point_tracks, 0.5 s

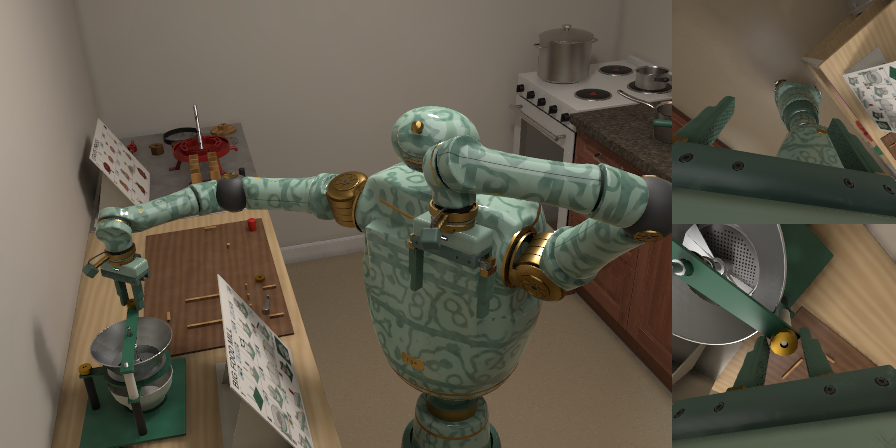R -489 187 1744, 6 88 47, -89 -17 43, 37. L 171 108 1103, 2 90 43, -74 -28 62, 110. Base. Camera 1168, -6 -88 -47
0: (121.4, 258.3, 1.688)
1: (140.5, 303.6, 1.732)
2: (122.3, 298.5, 1.757)
10: (451.8, 222.6, 1.052)
11: (413.3, 280.1, 1.144)
12: (484.6, 309.1, 1.063)
base: (0.000, 0.000, 0.000)

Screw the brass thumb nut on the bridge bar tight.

0: (121.3, 258.4, 1.687)
1: (141.8, 296.3, 1.760)
2: (120.3, 306.1, 1.728)
10: (451.7, 222.5, 1.053)
11: (413.2, 280.0, 1.144)
12: (484.5, 309.0, 1.063)
